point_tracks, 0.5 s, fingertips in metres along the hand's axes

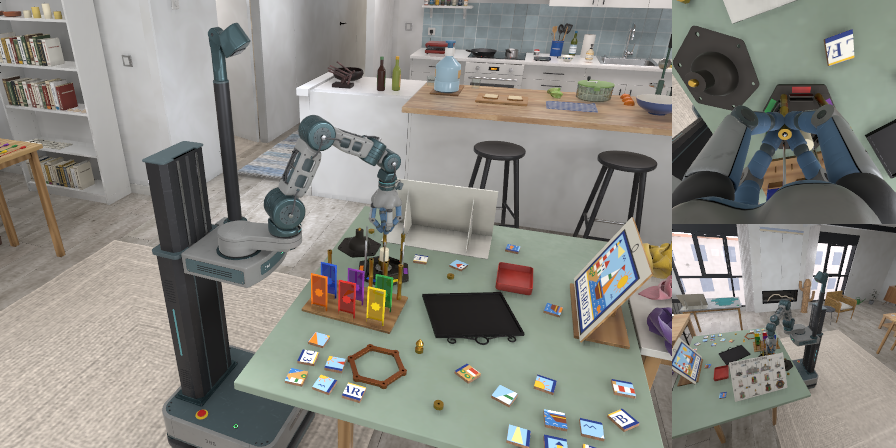R 180 15 1860, 1 89 45, 16 44 -88, 9, tips 0 -12 157, 14 0 157, 0 15 157, -14 0 157. Base. Camera 1801, 0 -89 -45
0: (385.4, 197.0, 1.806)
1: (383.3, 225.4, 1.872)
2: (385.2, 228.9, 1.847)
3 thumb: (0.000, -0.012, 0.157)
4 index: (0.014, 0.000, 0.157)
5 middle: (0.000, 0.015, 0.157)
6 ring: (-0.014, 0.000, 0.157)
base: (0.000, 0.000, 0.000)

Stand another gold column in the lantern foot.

0: (385.2, 199.2, 1.809)
1: (383.1, 227.2, 1.877)
2: (385.2, 231.1, 1.849)
3 thumb: (0.000, -0.015, 0.157)
4 index: (0.016, 0.000, 0.157)
5 middle: (0.000, 0.017, 0.157)
6 ring: (-0.016, 0.000, 0.157)
